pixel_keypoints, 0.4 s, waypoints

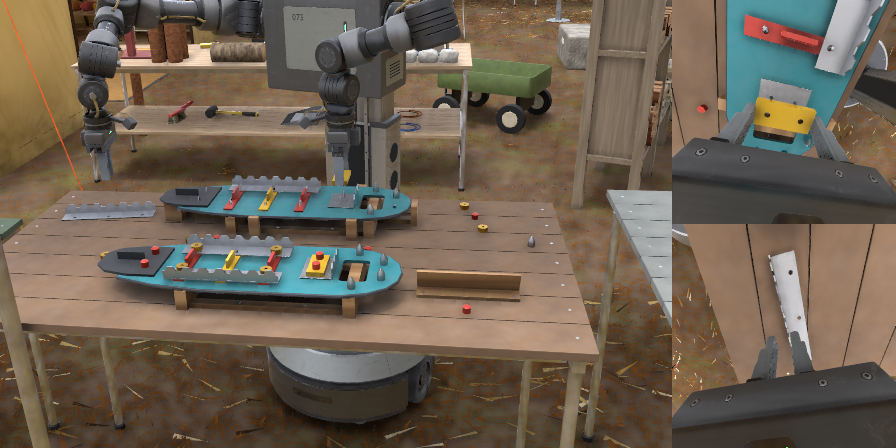R -575 -127 1865, 4 91 41, 2 41 -91, 20. L 14 -119 1770, 3 91 41, 14 -41 90, 75. Base. Camera 734, -3 -91 -41

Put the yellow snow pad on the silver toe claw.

R264373506273436506269444506 L503355501507418498502437503 B500500500
